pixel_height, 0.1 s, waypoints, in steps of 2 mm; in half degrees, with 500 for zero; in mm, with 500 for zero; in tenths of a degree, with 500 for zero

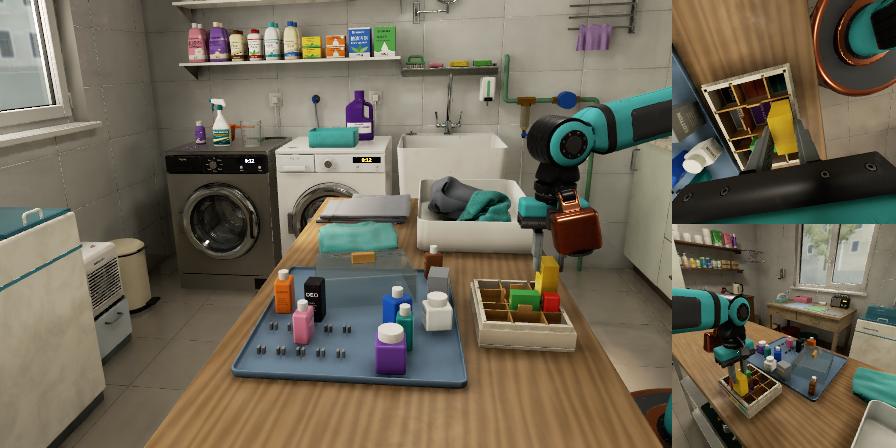R 375 362 903, 0 100 -1, 99 0 -16, 27. Base. Camera 1293, -1 29 96, 100 3 0

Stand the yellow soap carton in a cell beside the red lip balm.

R546277452500500500490 B500501500
